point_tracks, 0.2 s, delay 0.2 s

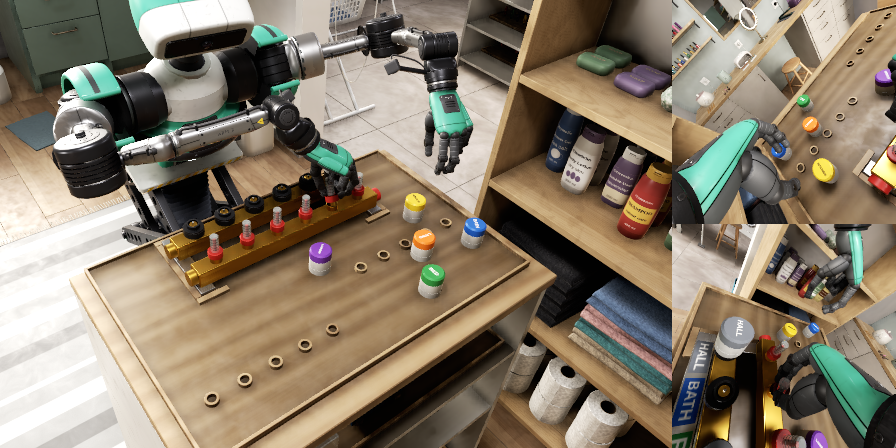R -9 -69 1211, -5 75 66, 99 -5 14, 13, tips 15 33 124, 23 56 124, 7 65 126, -10 43 56, -22 42 50. L 203 -132 1205, -7 75 66, -30 -64 70, 47, tips 15 -16 124, 24 -78 125, 6 -78 125, -10 -40 66, -21 -39 59. Base. Camera 1707, 6 -75 -66
0: (333.7, 140.0, 1.132)
1: (322.7, 189.8, 1.208)
2: (338.5, 189.1, 1.213)
3: (0.015, 0.033, 0.124)
4: (0.023, 0.056, 0.124)
5: (0.007, 0.065, 0.126)
6: (-0.010, 0.043, 0.056)
7: (-0.022, 0.042, 0.050)
10: (446.0, 106.5, 1.127)
11: (427.8, 149.2, 1.229)
12: (441.8, 167.9, 1.182)
13: (0.015, -0.016, 0.124)
14: (0.024, -0.078, 0.125)
15: (0.006, -0.078, 0.125)
16: (-0.010, -0.040, 0.066)
17: (-0.021, -0.039, 0.059)
base: (0.000, 0.000, 0.000)

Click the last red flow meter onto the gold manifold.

0: (335.0, 142.5, 1.134)
1: (326.5, 191.9, 1.211)
2: (336.2, 191.6, 1.214)
3: (0.013, 0.042, 0.121)
4: (0.023, 0.057, 0.124)
5: (0.006, 0.052, 0.121)
10: (446.1, 107.1, 1.126)
11: (427.8, 149.7, 1.229)
12: (441.8, 168.5, 1.181)
13: (0.016, -0.015, 0.124)
14: (0.024, -0.079, 0.125)
17: (-0.021, -0.039, 0.060)
